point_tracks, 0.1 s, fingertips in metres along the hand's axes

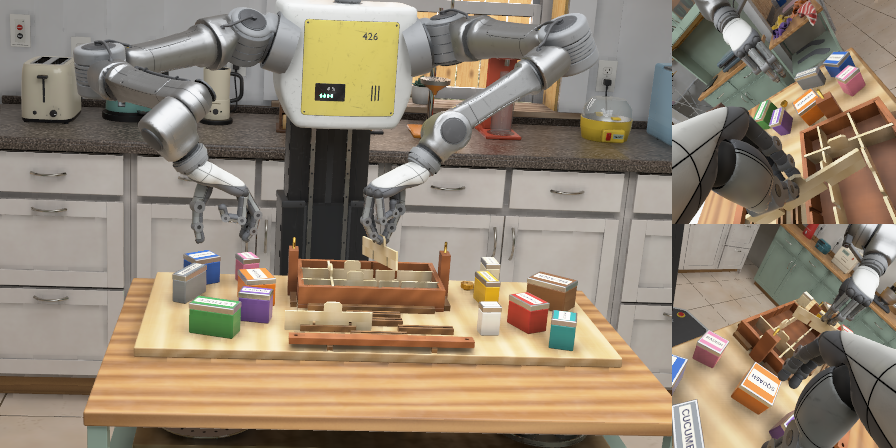R -208 18 1946, -5 96 28, 94 -5 34, 68, tips 12 9 134, 26 93 136, 7 93 136, -11 43 71. L 85 22 2001, -9 98 20, 92 1 39, 0, tips 17 -42 134, 26 -57 136, 7 -58 135, -11 -47 60. Base. Camera 715, 5 -96 -27
0: (222.8, 169.0, 1.913)
1: (197.8, 234.0, 1.931)
2: (244.6, 231.5, 1.961)
3 thumb: (0.012, 0.009, 0.134)
4 index: (0.026, 0.093, 0.136)
5 middle: (0.007, 0.093, 0.136)
6 ring: (-0.011, 0.043, 0.071)
10: (386.7, 171.9, 1.978)
11: (385.1, 234.7, 2.005)
12: (375.5, 234.6, 1.997)
13 thumb: (0.017, -0.042, 0.134)
14 index: (0.026, -0.057, 0.136)
15 middle: (0.007, -0.058, 0.135)
16 ring: (-0.011, -0.047, 0.060)
base: (0.000, 0.000, 0.000)

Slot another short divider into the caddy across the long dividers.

0: (222.6, 169.0, 1.913)
1: (197.6, 234.0, 1.931)
2: (244.4, 231.5, 1.961)
4 index: (0.025, 0.093, 0.136)
5 middle: (0.007, 0.094, 0.136)
10: (386.4, 174.8, 2.002)
11: (384.3, 236.8, 2.029)
12: (374.2, 236.3, 2.024)
13 thumb: (0.019, -0.060, 0.127)
14 index: (0.023, -0.047, 0.132)
15 middle: (0.006, -0.050, 0.131)
